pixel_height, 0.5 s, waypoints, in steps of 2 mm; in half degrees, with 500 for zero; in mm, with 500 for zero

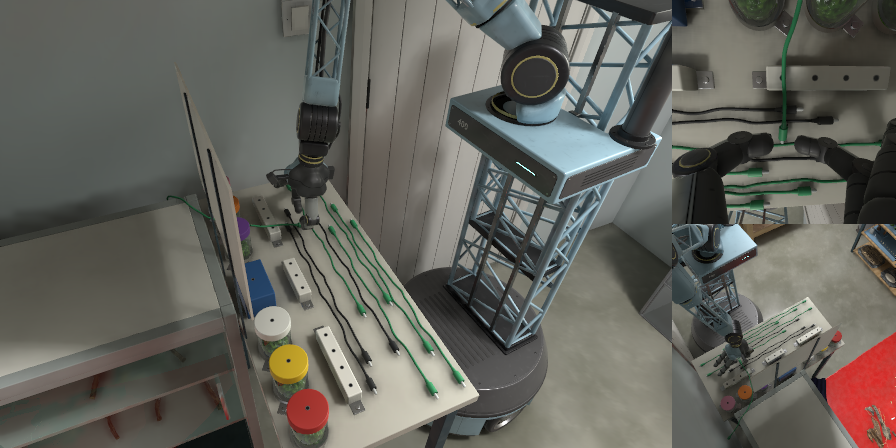R -80 787 901, -16 99 0, -35 -6 94, 24, tips 0 -24 158, 30 125 157, 0 23 160, -30 123 159. Camera 1678, 1 67 74, 100 -1 0

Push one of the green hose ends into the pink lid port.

R299224431500501500501t500500500i500500500m500500500r500503497
